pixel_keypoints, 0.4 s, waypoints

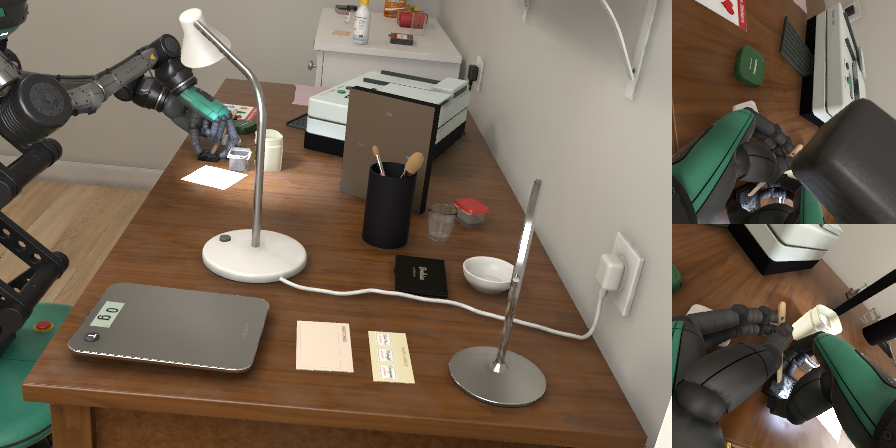R -259 -153 1552, -9 93 37, 99 11 -3, 37, tips 15 20 124, 24 72 125, 6 71 125, -10 43 56, -22 42 51. L -229 -224 1581, 85 32 -42, -35 -23 -91, 0, tips 15 -42 124, 23 -55 125, 6 -53 125, -11 -43 56, -22 -42 51. Base. Camera 529, 9 -91 -41

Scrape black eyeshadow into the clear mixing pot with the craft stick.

R378305500366388500385391500t502521495i499490497m500491497r500500501l500500500 L348322496389341496393346496t498482493i498511496m500505497r500500500l500500500
